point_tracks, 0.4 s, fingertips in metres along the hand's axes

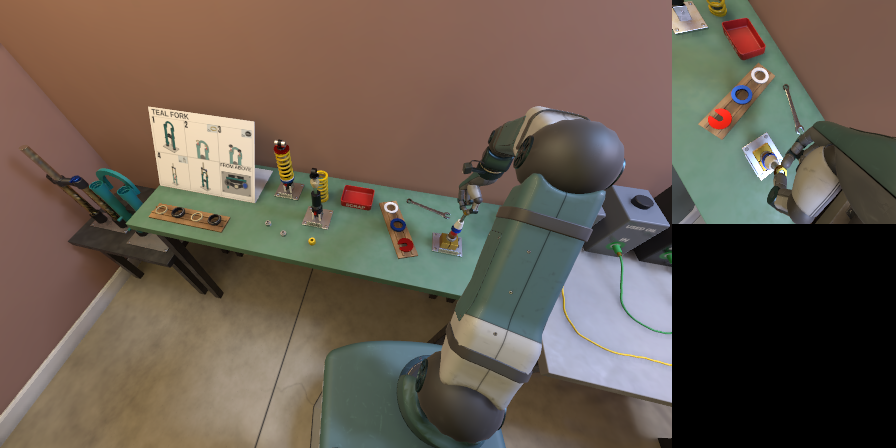R 390 -29 800, 2 96 28, -2 -28 96, 3, tips 18 33 107, 18 58 107, 7 45 63. Base. Camera 798, 0 -60 -80
0: (470.9, 172.4, 0.767)
1: (467.9, 214.2, 0.789)
2: (464.1, 212.3, 0.811)
3 thumb: (0.018, 0.033, 0.107)
4 index: (0.018, 0.058, 0.107)
5 middle: (0.007, 0.045, 0.063)
base: (0.000, 0.000, 0.000)

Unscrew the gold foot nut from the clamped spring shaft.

0: (470.9, 172.4, 0.767)
1: (467.6, 214.0, 0.791)
2: (464.3, 212.4, 0.810)
3 thumb: (0.018, 0.041, 0.102)
4 index: (0.019, 0.052, 0.104)
5 middle: (0.007, 0.045, 0.062)
